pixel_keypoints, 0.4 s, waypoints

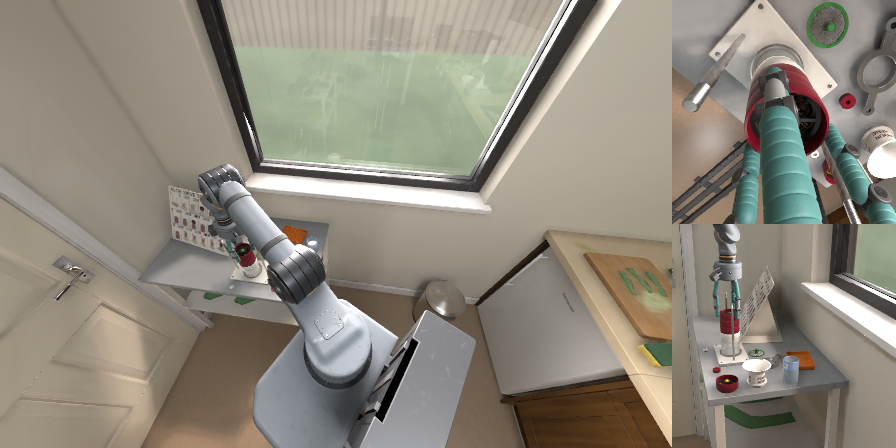R -409 117 981, 0 67 74, 15 -73 66, 74. Base. Camera 991, 0 -67 -75

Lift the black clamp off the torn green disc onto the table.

R395507481401546487409523479 B500500500
